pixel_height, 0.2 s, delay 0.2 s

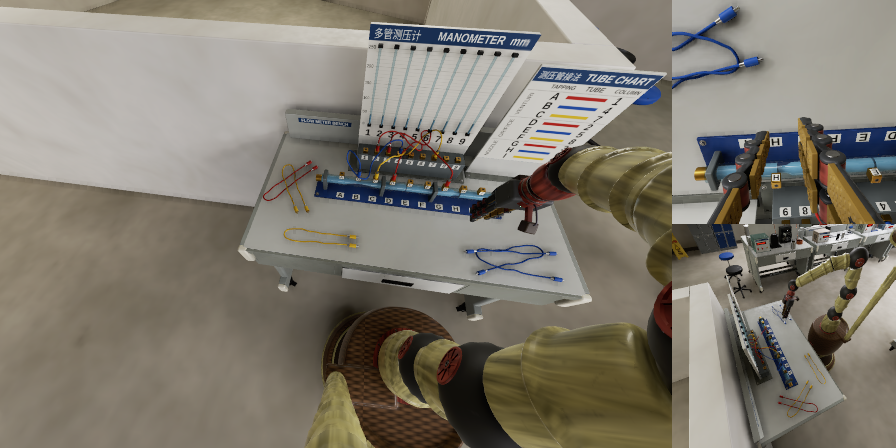R 433 559 355, 2 96 28, -99 -2 15, 30. Base. Camera 747, 0 87 50, 100 0 0

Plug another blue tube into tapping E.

R488224156486408487500 B500500500
